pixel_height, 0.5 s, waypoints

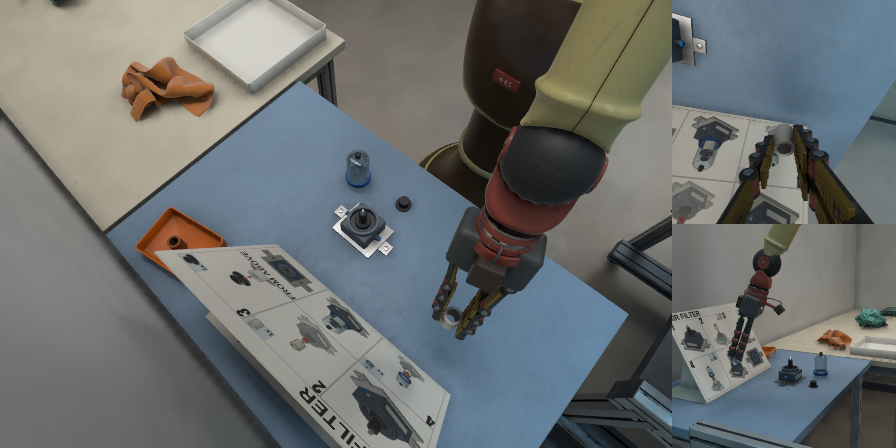R 132 560 114, -15 94 -30, 89 -1 -46, 25. Base. Camera 717, -6 90 42, 100 6 0

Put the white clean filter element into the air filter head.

R376208156502533500475 B500500500
